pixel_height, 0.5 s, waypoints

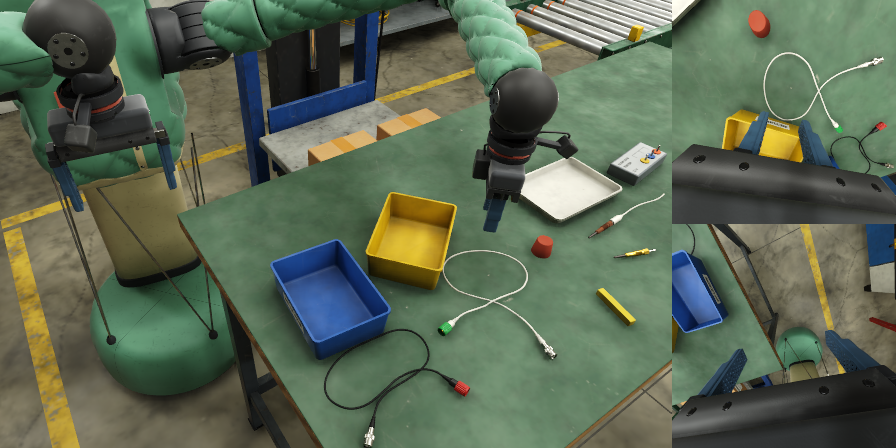R -283 420 537, 0 100 0, -92 0 -40, 110. L 258 546 633, -1 100 1, -22 1 -98, 43. Camera 680, 0 67 74, 100 0 0

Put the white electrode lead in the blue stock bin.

R124189259500500500500 L503268078499473500497
